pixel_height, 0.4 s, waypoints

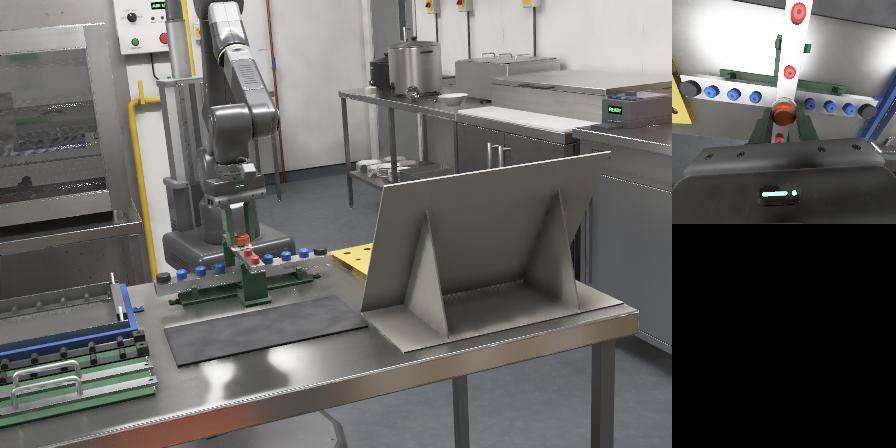R -223 410 1491, 0 100 0, -85 0 -53, 33. Base. Camera 524, -2 26 97, 100 8 0

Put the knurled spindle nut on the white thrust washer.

R239235113500500500515 B500499500
